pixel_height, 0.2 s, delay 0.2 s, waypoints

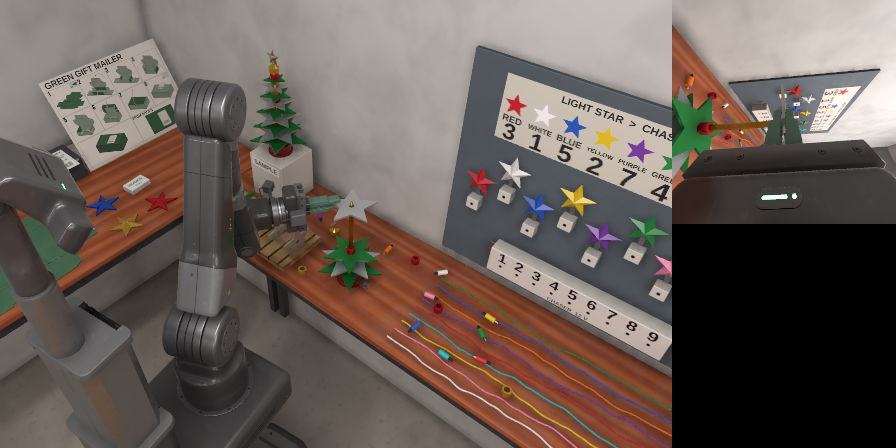R -7 864 1012, 97 1 25, 1 -100 0, 4. Base. Camera 1112, 0 68 73, 100 0 0

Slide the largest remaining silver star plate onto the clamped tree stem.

R334223178501501500496 B500500500
